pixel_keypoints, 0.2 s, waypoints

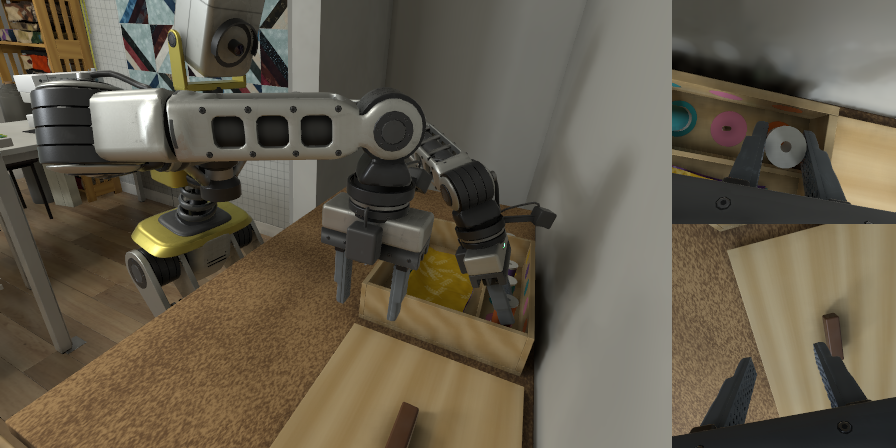R 39 91 437, -5 89 45, 89 24 -38, 55. L 269 133 570, 38 90 21, -45 38 -81, 30. Base. Camera 1241, 5 -89 -44

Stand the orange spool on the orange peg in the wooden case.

R541476500 L645527504666641508668617500 B500500500
